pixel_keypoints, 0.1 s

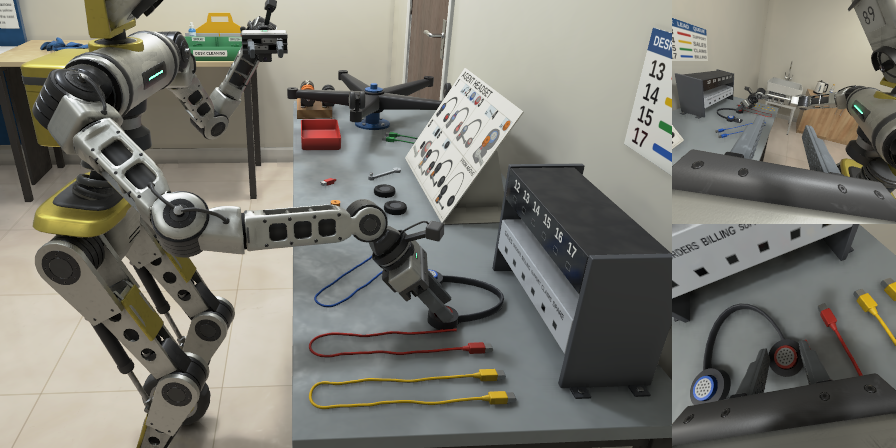R 185 140 1011, 66 70 27, -11 45 -89, 42. L -163 -402 1380, 15 51 -84, -99 5 -14, 54. Base. Camera 616, 1 -89 -46

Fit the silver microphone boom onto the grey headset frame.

R562549500 L428224500417243501443243499
